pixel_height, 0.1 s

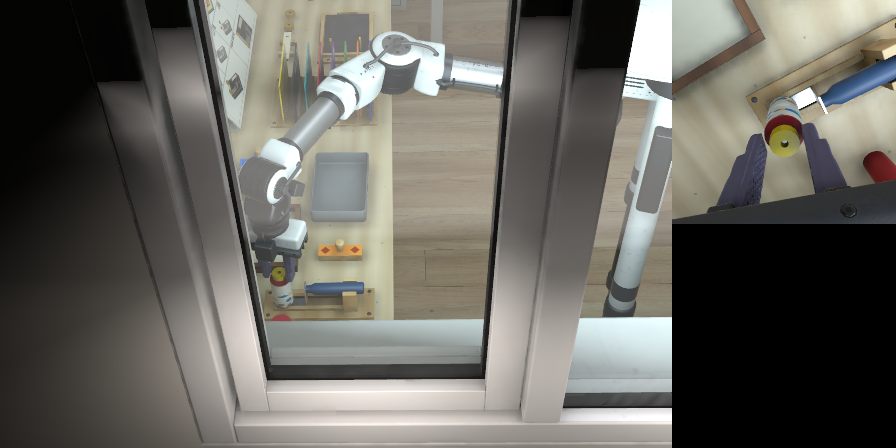R -181 1334 1141, 1 100 0, 96 -1 -28, 33. Base. Camera 1433, -4 73 68, 100 6 0

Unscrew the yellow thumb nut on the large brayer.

R278271099500500500467 B500500500
